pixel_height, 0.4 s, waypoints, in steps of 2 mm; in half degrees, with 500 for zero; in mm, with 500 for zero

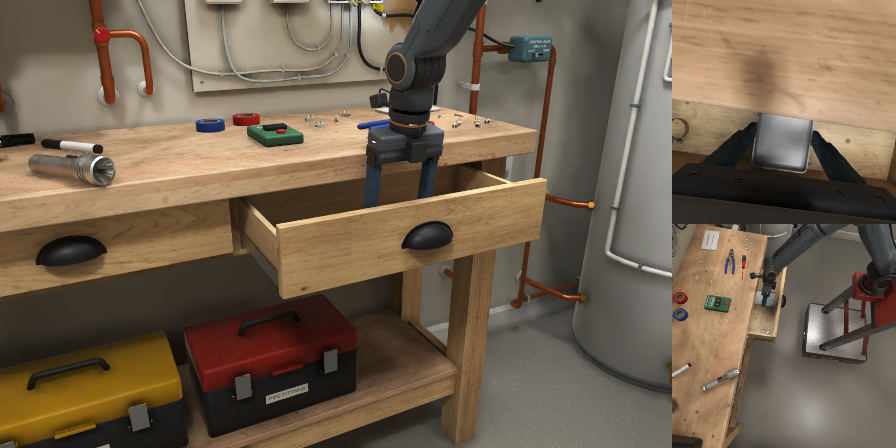R 110 353 934, -6 99 12, 90 0 44, 99. Camera 1098, 0 37 93, 100 1 0

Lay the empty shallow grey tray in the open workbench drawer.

R395229357504500502494
